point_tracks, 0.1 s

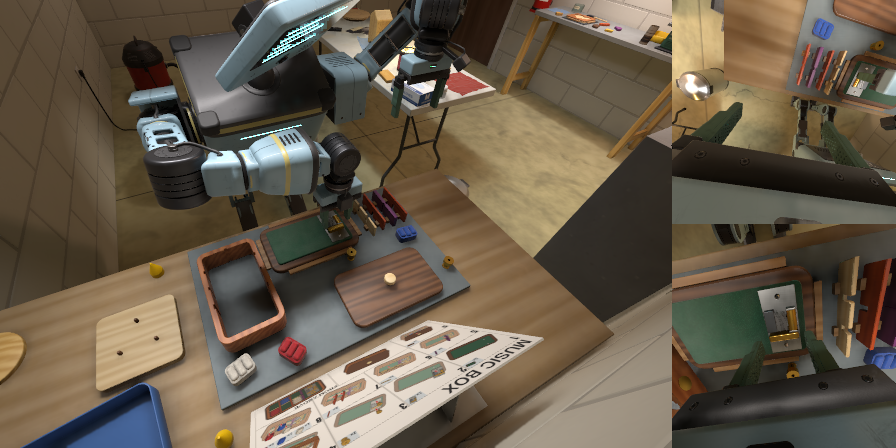R 0 -14 802, -4 64 76, 87 -36 34, 56. L 198 -293 757, -3 65 76, -89 32 -31, 110. Base. Camera 681, 3 -65 -76
0: (337.0, 184.1, 0.710)
1: (322.4, 222.9, 0.789)
2: (347.5, 212.8, 0.815)
10: (427.1, 54.5, 0.666)
11: (392.7, 111.3, 0.737)
12: (434.9, 101.0, 0.778)
base: (0.000, 0.000, 0.000)

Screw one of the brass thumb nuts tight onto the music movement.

0: (343.5, 188.4, 0.684)
1: (329.0, 229.8, 0.759)
2: (351.9, 215.9, 0.792)
10: (427.1, 54.6, 0.666)
11: (392.7, 111.3, 0.737)
12: (435.0, 101.0, 0.778)
